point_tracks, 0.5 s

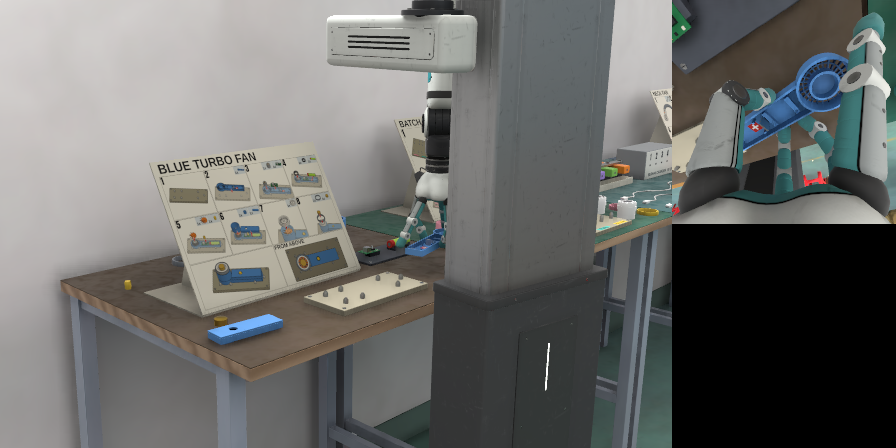R 222 31 1809, -1 97 24, 82 14 -56, 40, tips 0 -30 147, 100 -32 140, 15 22 146, -16 23 147, -100 -32 140. Base. Camera 518, 1 -97 -24
0: (437.8, 183.2, 1.781)
1: (423.8, 234.9, 1.826)
2: (448.1, 239.0, 1.792)
3: (0.000, -0.030, 0.147)
4: (0.100, -0.032, 0.140)
5: (0.015, 0.022, 0.146)
6: (-0.016, 0.023, 0.147)
7: (-0.100, -0.032, 0.140)
base: (0.000, 0.000, 0.000)

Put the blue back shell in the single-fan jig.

0: (424.2, 174.4, 1.729)
1: (411.6, 229.8, 1.757)
2: (432.6, 229.8, 1.759)
3: (0.000, -0.018, 0.142)
5: (0.011, 0.014, 0.143)
6: (-0.012, 0.014, 0.143)
